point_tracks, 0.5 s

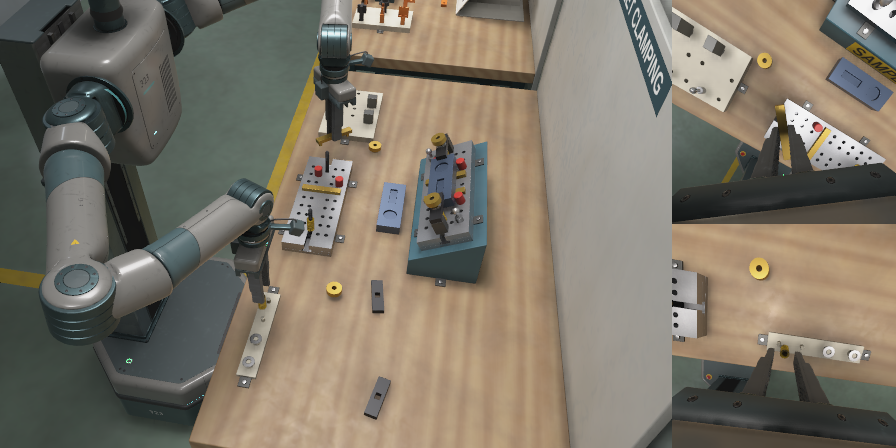R -159 138 1276, -1 69 72, -17 71 -68, 35. L -5 -233 1542, 0 69 73, 49 63 -60, 15. Base. Camera 1936, 1 -69 -72
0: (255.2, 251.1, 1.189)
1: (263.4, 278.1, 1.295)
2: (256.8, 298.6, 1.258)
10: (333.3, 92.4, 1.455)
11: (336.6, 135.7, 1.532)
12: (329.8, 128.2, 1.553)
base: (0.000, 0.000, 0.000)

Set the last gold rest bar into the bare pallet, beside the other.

0: (255.0, 251.4, 1.189)
1: (263.3, 278.3, 1.295)
2: (256.7, 298.8, 1.257)
10: (319.5, 132.4, 1.384)
11: (319.6, 174.3, 1.464)
12: (320.6, 168.9, 1.478)
